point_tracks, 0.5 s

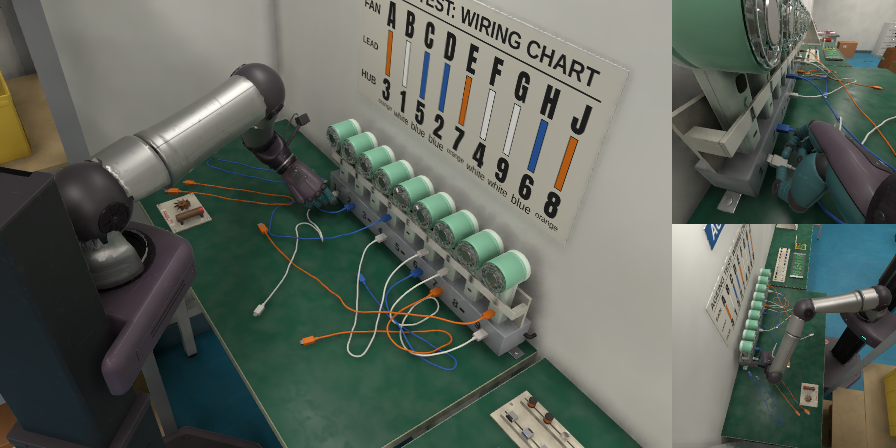R -10 -61 1419, 53 44 73, 46 57 -68, 4, tips 18 32 108, 19 57 110, 6 45 63, -10 43 56, -22 42 51. Base. Camera 901, 1 -75 -66
0: (303.1, 173.8, 1.331)
1: (328.6, 195.4, 1.427)
2: (333.1, 200.8, 1.411)
3: (0.018, 0.032, 0.108)
4: (0.019, 0.057, 0.110)
5: (0.006, 0.045, 0.063)
6: (-0.010, 0.043, 0.056)
7: (-0.022, 0.042, 0.051)
base: (0.000, 0.000, 0.000)

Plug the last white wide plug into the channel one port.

0: (305.7, 171.1, 1.327)
1: (330.9, 192.7, 1.423)
2: (334.7, 197.2, 1.410)
3: (0.020, 0.051, 0.096)
4: (0.023, 0.037, 0.096)
5: (0.006, 0.044, 0.063)
6: (-0.011, 0.043, 0.056)
7: (-0.022, 0.042, 0.050)
